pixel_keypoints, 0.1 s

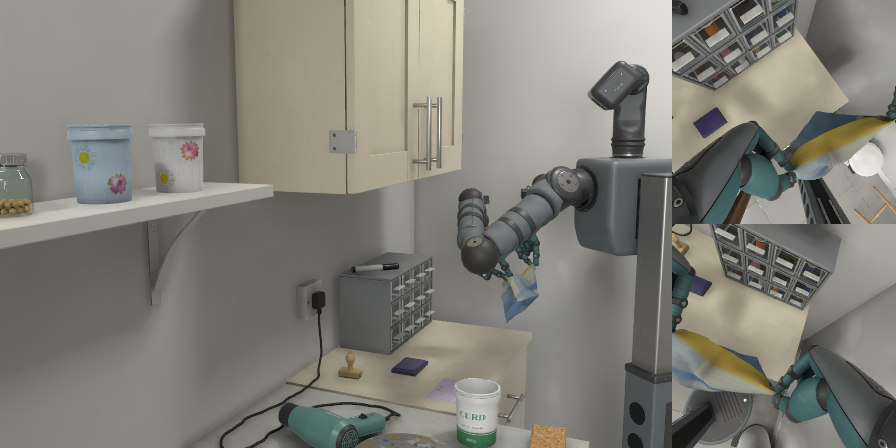R 546 110 1911, 26 93 -26, -72 37 59, 0, tips 16 35 124, 19 47 124, 6 45 62, -10 43 56, -22 42 51. L 431 135 1760, 74 67 -8, 54 -66 -53, 0, tips 15 -31 125, 17 -46 124, 7 -45 63, -10 -43 56, -22 -42 51. Camera 621, -1 -99 -15

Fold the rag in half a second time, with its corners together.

R679498500697554499689560501t500508497i500490496m500500500r501500500l500500500 L630530500669572499661581501t500490498i501508497m500501501r500500500l501501501
